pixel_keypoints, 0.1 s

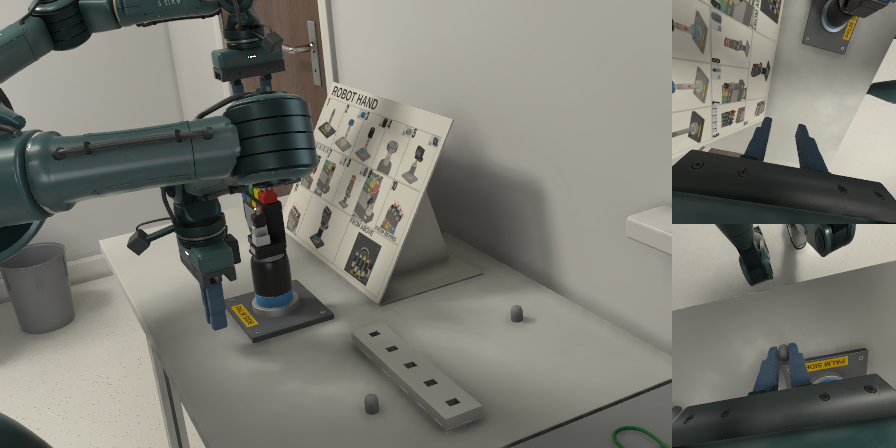R -170 132 1155, 10 92 37, -44 -29 85, 14. L -136 -183 1395, 10 93 36, -90 24 -35, 34. Base. Camera 567, -10 -93 -36

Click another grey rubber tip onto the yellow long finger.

R367520499383641501377629498 L410235500
